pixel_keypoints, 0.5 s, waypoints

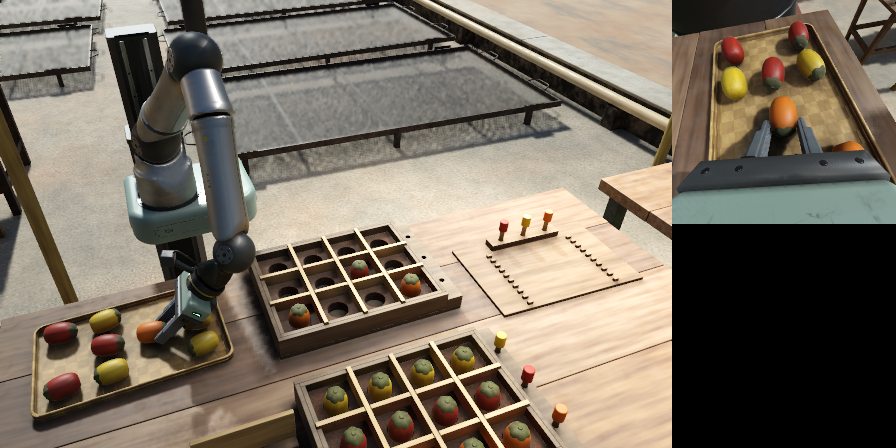R -336 203 1041, -68 68 29, -24 -57 78, 36. Base. Camera 802, -1 -81 -59

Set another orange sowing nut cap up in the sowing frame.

R354555456326637470325610466 B500500500
